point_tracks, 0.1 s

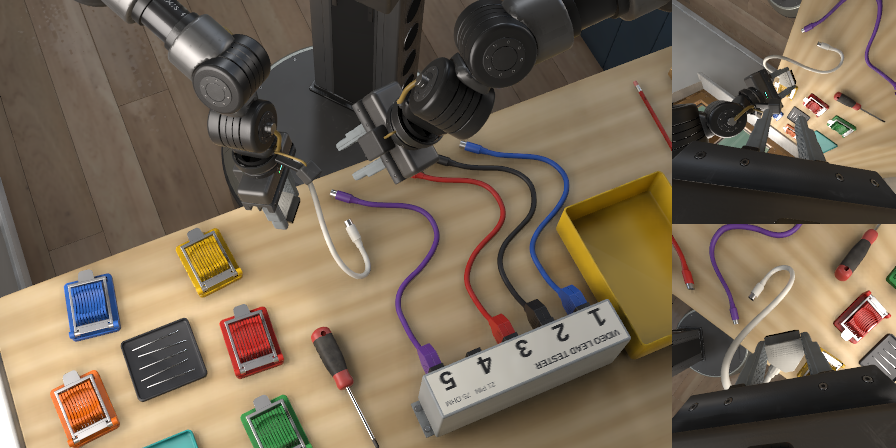R -77 -26 1438, 23 52 82, -26 85 -47, 46. L 25 -87 1233, -50 26 82, 48 87 2, 33. Camera 1417, -2 -43 -90
0: (261.0, 160.2, 1.339)
1: (290.4, 187.9, 1.453)
2: (278.0, 224.3, 1.422)
10: (406.4, 124.8, 1.134)
11: (364.1, 174.2, 1.234)
12: (344.4, 138.6, 1.233)

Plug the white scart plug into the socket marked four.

0: (257.0, 130.6, 1.297)
1: (282.4, 171.8, 1.405)
2: (277.1, 201.2, 1.372)
10: (399.3, 126.2, 1.137)
11: (354.6, 174.3, 1.235)
12: (336.1, 138.1, 1.233)
